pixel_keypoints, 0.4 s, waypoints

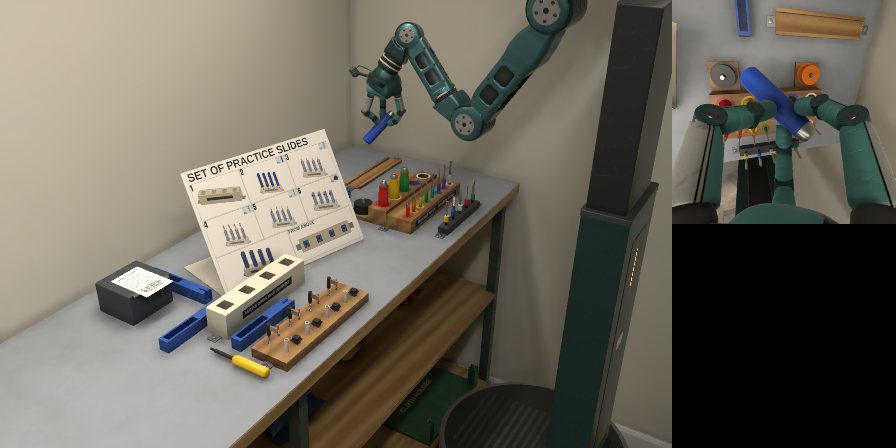R 127 -283 1991, 2 70 71, 88 -35 33, 24, tips 0 -17 148, 18 11 152, -19 11 151. Base. Camera 922, -2 -89 -46

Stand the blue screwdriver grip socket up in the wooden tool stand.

R551323540565379531574370523t500501499i485493492m515493492 B500500500
